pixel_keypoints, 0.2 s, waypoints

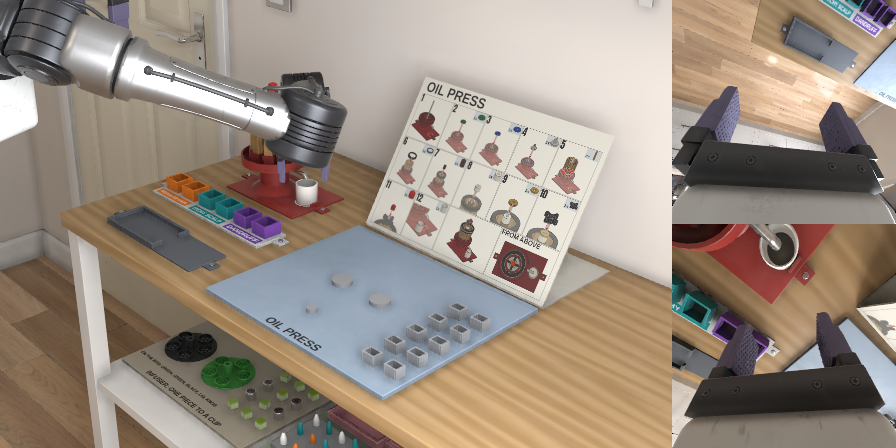R -61 -99 1878, -1 77 64, 100 -2 4, 69. L -423 -361 1771, -1 90 44, 83 25 -50, 94. Base. Camera 837, 1 -90 -44

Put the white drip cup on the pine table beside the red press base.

R463319476432408471494407471 L256116500286202500240189500 B500500500
